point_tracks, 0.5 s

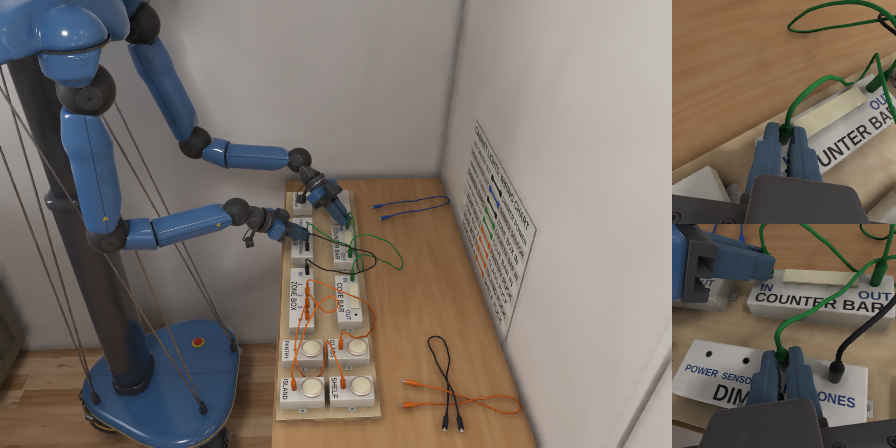R -94 28 1615, 75 27 60, 39 55 -74, 10. L 25 -12 1669, 61 80 1, -61 47 -64, 10. Base. Camera 1059, 1 -80 -60
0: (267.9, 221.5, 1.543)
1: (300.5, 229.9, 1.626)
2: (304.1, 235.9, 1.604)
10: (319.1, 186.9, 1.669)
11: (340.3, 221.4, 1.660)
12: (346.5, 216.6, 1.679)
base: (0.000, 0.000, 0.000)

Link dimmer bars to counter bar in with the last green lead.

0: (267.9, 225.8, 1.550)
1: (300.4, 235.9, 1.630)
2: (302.8, 239.9, 1.615)
10: (318.8, 190.8, 1.677)
11: (340.5, 224.7, 1.674)
12: (344.5, 221.6, 1.687)
